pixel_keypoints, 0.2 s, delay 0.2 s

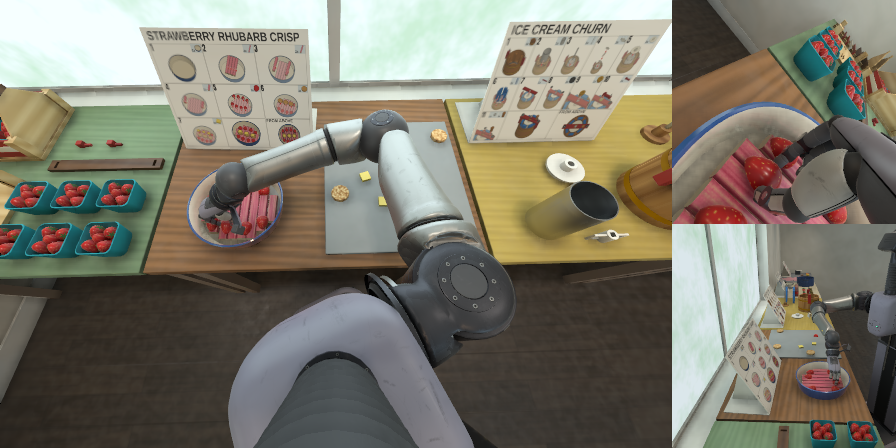R -296 -2 595, -1 40 92, -100 1 -1, 13, tips 13 21 105, 12 57 106, 6 37 56, -8 35 50. Base. Head -26 67. Camera 587, 0 -39 -92

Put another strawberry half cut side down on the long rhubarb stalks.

R365466509393498507385498508t501506499i501493499m500500500r500501499 B500500500 E500499
